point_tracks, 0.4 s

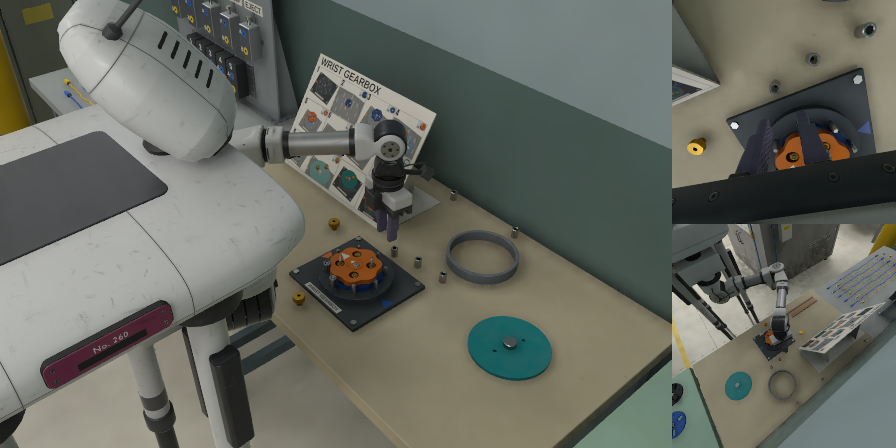R 110 14 1459, 2 79 61, 49 52 -70, 29. Base. Camera 998, -2 -79 -62
0: (387.5, 183.4, 1.386)
1: (379.8, 223.8, 1.476)
2: (392.2, 235.8, 1.442)
base: (0.000, 0.000, 0.000)

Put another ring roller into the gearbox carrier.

0: (396.1, 188.5, 1.416)
1: (387.9, 227.4, 1.506)
2: (400.6, 239.2, 1.473)
